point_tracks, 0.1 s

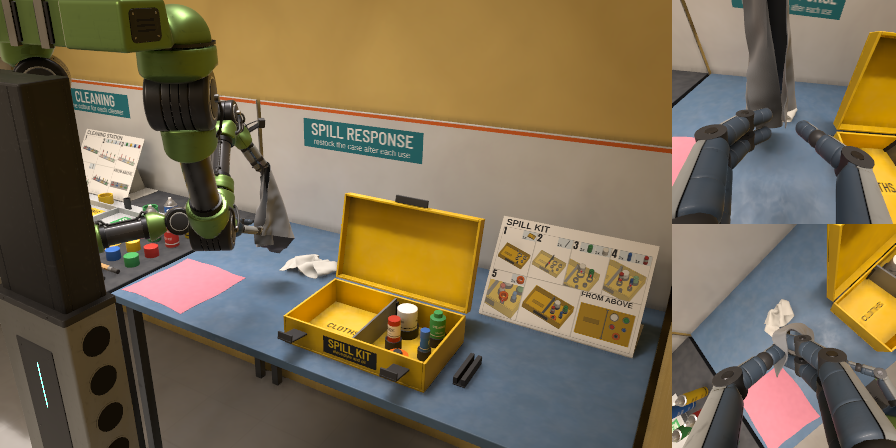R -222 -174 1752, 45 66 60, 33 49 -80, 0, tips 0 -7 146, 12 3 147, -12 1 147. L -240 10 1715, 52 2 86, 84 19 -51, 26, tips 0 22 145, 12 -21 147, -12 -21 147. Base. Camera 1736, -1 -93 -38
0: (237.7, 133.5, 1.680)
1: (259.1, 162.7, 1.760)
2: (260.7, 165.6, 1.744)
3: (0.000, -0.007, 0.146)
4: (0.012, 0.003, 0.147)
5: (-0.012, 0.001, 0.147)
10: (224.1, 225.8, 1.612)
11: (258.2, 228.0, 1.703)
12: (246.1, 224.9, 1.727)
13: (0.000, 0.022, 0.145)
14: (0.012, -0.021, 0.147)
15: (-0.012, -0.021, 0.147)
base: (0.000, 0.000, 0.000)

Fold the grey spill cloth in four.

0: (237.6, 133.4, 1.680)
1: (259.1, 162.7, 1.760)
2: (260.6, 165.5, 1.744)
3: (0.000, 0.015, 0.133)
4: (0.012, -0.016, 0.137)
5: (-0.012, -0.017, 0.137)
10: (224.1, 225.8, 1.612)
11: (258.3, 228.0, 1.703)
12: (246.1, 224.9, 1.727)
14: (0.012, -0.021, 0.146)
15: (-0.012, -0.021, 0.146)
